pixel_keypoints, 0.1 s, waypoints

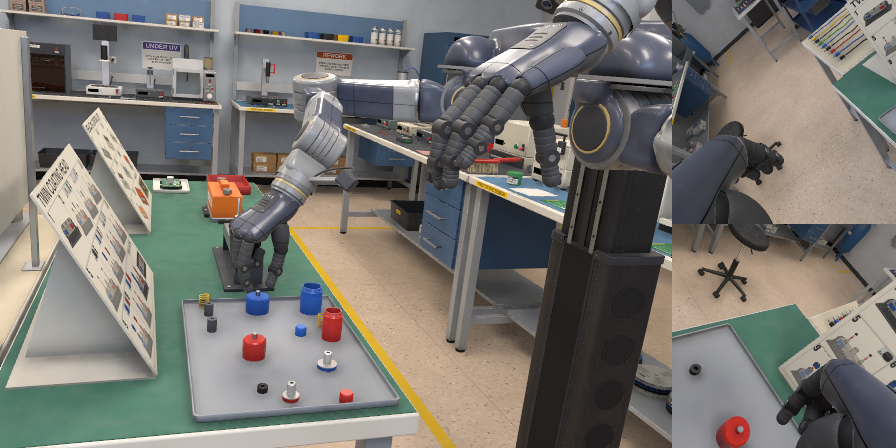R -117 89 934, -8 96 26, -75 12 -65, 13, tips 15 27 125, 15 66 125, 7 43 74, -10 40 66, -21 39 60. L 147 -46 558, -8 96 26, 96 0 28, 96, tips 15 12 123, 21 -106 124, 4 -106 125, -13 -107 122, -28 -104 102. Base. Camera 1314, 8 -96 -26

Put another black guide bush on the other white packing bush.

R431533422439652421413656426t500500500i500500500m500500500l500500499 L679221500713426499601422499 B501499500
